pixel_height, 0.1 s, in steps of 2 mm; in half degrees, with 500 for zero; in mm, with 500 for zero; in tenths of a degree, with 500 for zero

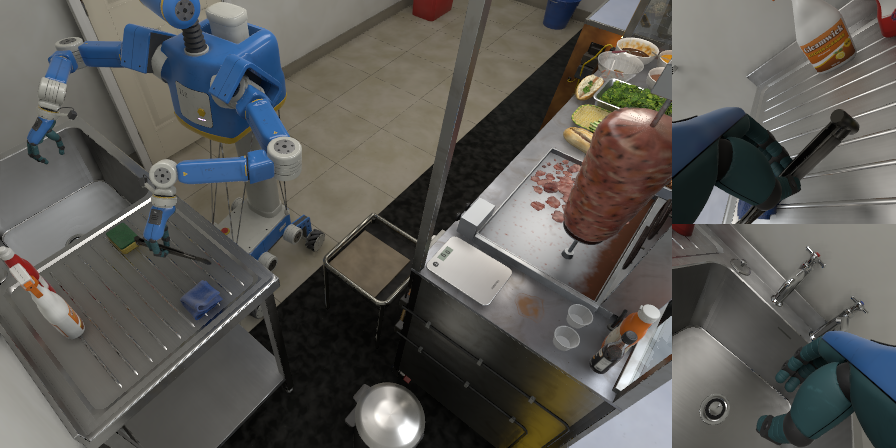R -972 1016 1155, 0 100 0, -68 0 -73, 42, tips 15 18 124, 21 75 125, 4 75 126. L -500 1021 768, 0 100 0, 23 0 97, 7, tips 13 -37 123, 18 -58 124, 4 -59 124. Base. Camera 2026, -1 77 64, 100 1 0

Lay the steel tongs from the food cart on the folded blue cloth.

R052155506500500500501t500500500i500500500m500500500 L163247503500497499493t503471487i502522490m501507497
